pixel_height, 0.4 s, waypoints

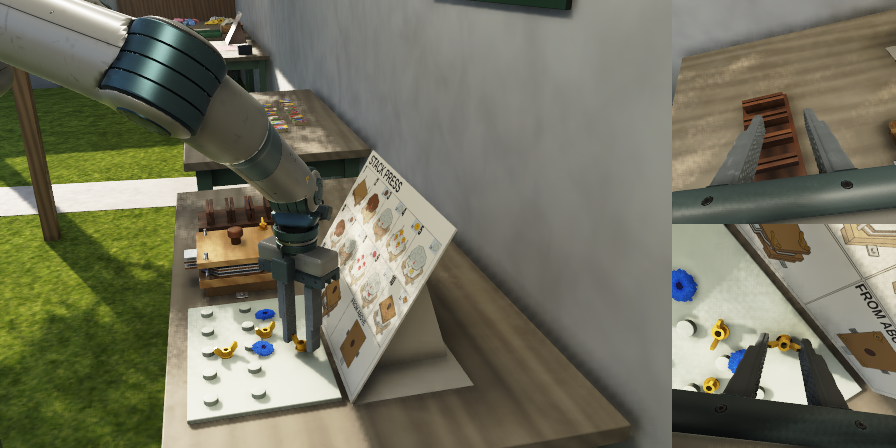R -70 563 898, 0 100 0, 80 0 -60, 39. L -227 412 1488, 76 64 9, 12 1 -99, 50. Base. Camera 596, -1 37 93, 100 2 0

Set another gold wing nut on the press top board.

R250275096500545500494 L245153184 B500500500
